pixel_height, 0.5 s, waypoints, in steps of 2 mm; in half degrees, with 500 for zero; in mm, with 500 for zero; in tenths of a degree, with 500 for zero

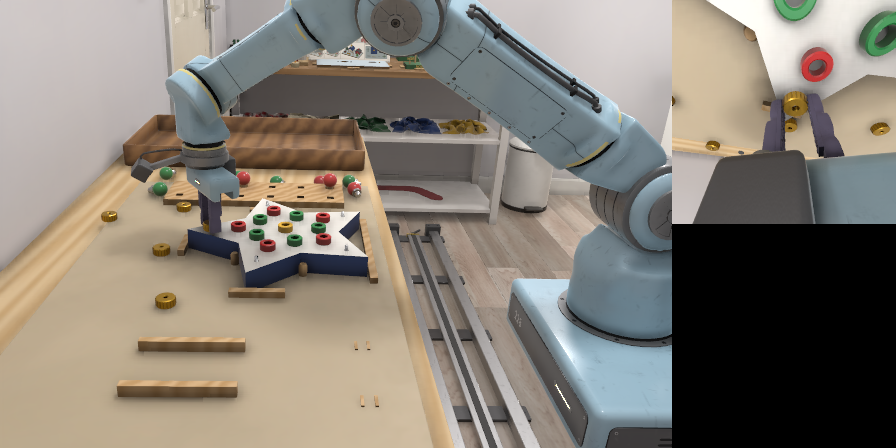R -185 360 875, 0 100 0, 54 0 -84, 23. Base. Camera 1181, 1 38 92, 100 -3 0

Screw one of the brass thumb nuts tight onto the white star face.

R214217411500609500477
